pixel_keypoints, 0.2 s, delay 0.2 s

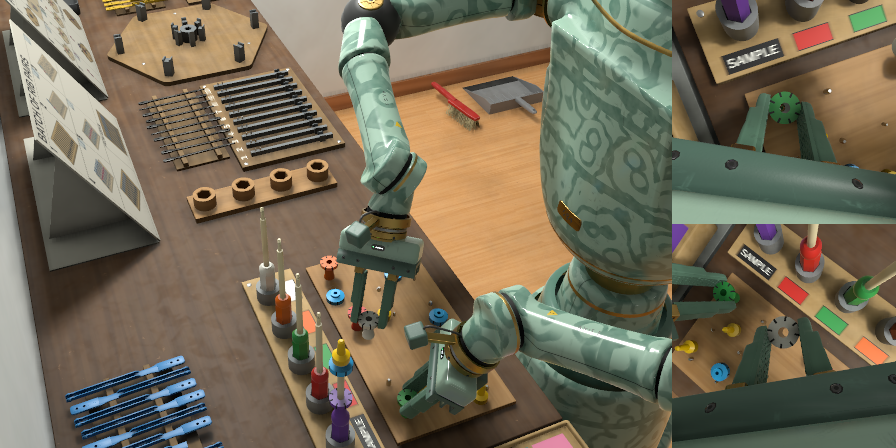R 48 131 1107, -15 97 21, -95 -20 22, 29. L 104 241 1077, -50 59 63, 16 -66 74, 29. Base. Camera 1706, 0 -75 -66

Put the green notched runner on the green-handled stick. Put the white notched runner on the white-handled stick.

R529449497510569504499561502 L613638484562702472561721491 B500500500
